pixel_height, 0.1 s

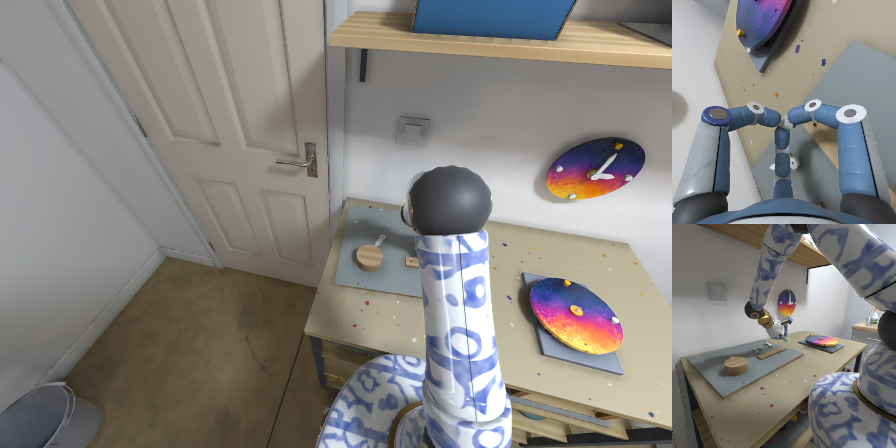R 397 608 414, 78 61 -13, -60 79 8, 12, tips 0 -13 130, 13 5 132, -14 5 132. Base. Camera 685, 0 74 67, 100 0 0

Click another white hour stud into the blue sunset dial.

R472259072498500485488t500501500i495499497m505499498 B500500500
